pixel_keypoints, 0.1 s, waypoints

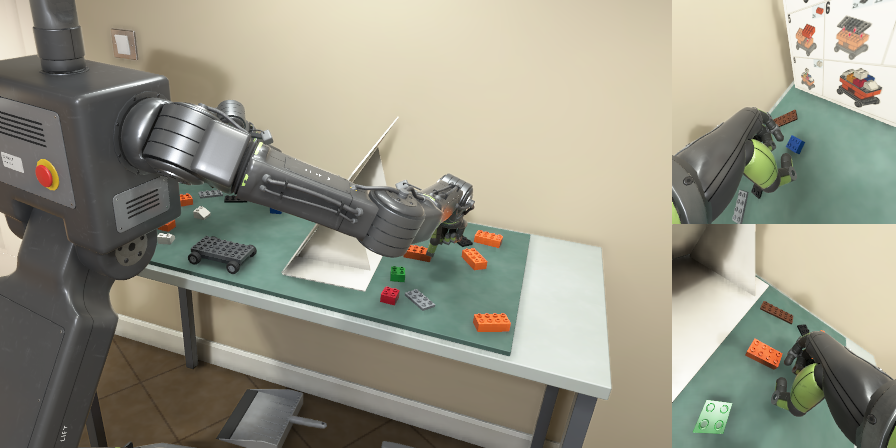R 220 61 1311, -16 86 48, 34 -41 84, 11, tips 17 28 107, 18 65 107, 6 44 74, -10 40 66, -22 39 59. L -172 -100 1482, -4 89 45, -65 32 -69, 11, tips 17 -29 106, 17 -66 108, 6 -43 74, -10 -41 66, -21 -39 59. Base. Camera 693, 4 -89 -45

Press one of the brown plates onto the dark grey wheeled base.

R607470502593544500597533504t500500500i500500500m500500501r500500501l500500500 L433375502428444500439438504t500500499i500500500m500500500r500501500l501500500 B521495522
